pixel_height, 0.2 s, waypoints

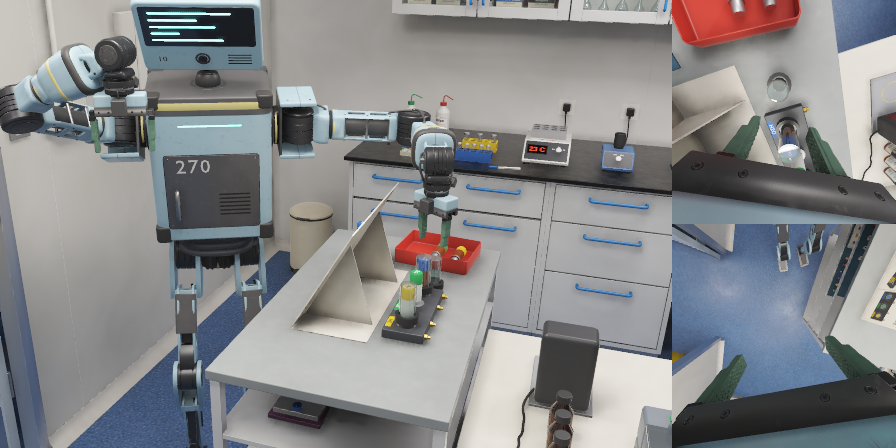R -476 408 1540, 0 100 0, 99 0 16, 110. L 263 678 1671, 0 100 0, 65 0 -76, 64. Base. Camera 840, 1 36 93, 100 -1 0

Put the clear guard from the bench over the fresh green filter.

R124145431 L435241138500500500500 B500500500
